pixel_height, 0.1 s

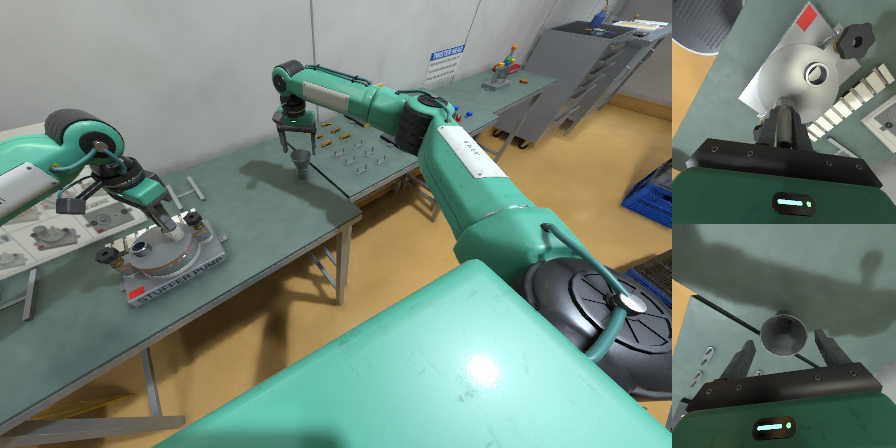R -120 416 670, 0 100 0, -99 0 14, 88. L -392 393 331, 0 100 0, -92 0 38, 20. Base. Camera 526, 0 77 64, 100 0 0

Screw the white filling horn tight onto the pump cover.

R299149110 L164222134500500500515 B500500500
